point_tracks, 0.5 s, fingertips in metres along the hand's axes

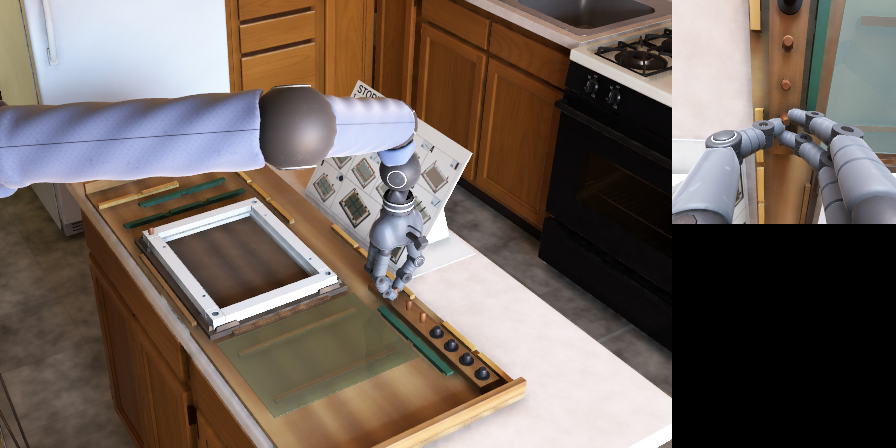R 116 121 1829, -1 84 55, -86 28 -44, 0, tips 0 -10 175, 15 14 178, -15 2 174. Base. Camera 1150, 1 -84 -54
0: (395.6, 233.5, 1.763)
1: (397.0, 281.8, 1.833)
2: (388.7, 284.8, 1.825)
3 thumb: (0.000, -0.010, 0.175)
4 index: (0.015, 0.014, 0.178)
5 middle: (-0.015, 0.002, 0.174)
base: (0.000, 0.000, 0.000)

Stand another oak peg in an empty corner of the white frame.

0: (383.4, 204.0, 1.760)
1: (385.0, 253.9, 1.829)
2: (376.7, 256.8, 1.820)
3 thumb: (0.000, 0.003, 0.169)
4 index: (0.015, -0.002, 0.171)
5 middle: (-0.015, -0.002, 0.172)
base: (0.000, 0.000, 0.001)
